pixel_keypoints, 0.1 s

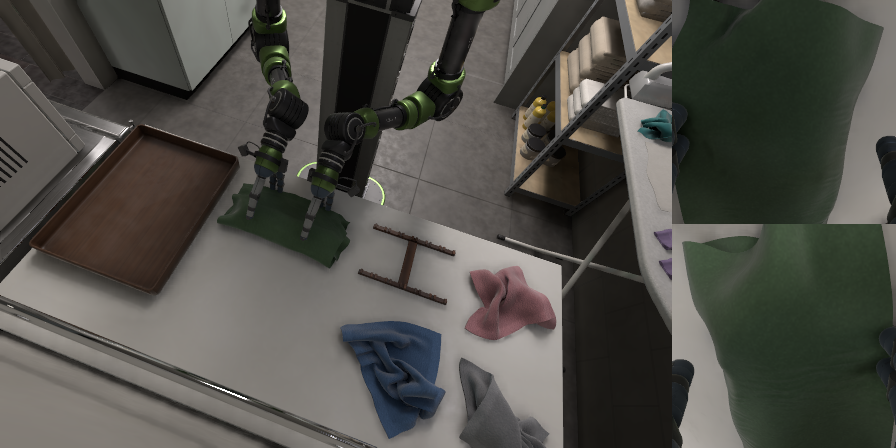R -188 -65 857, -24 76 61, 30 -54 79, 126, tips 0 -74 146, 12 73 147, -12 74 147. L -53 -14 843, -23 76 60, -31 53 -79, 126, tips 0 75 145, 12 -74 147, -12 -75 146. Base. Camera 1628, 9 -48 -87

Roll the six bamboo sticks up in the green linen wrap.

R433397487414478490439440485t500504500i500496500m500495500 L489429488469512487489468490t500500500i500500500m500498499 B500500500
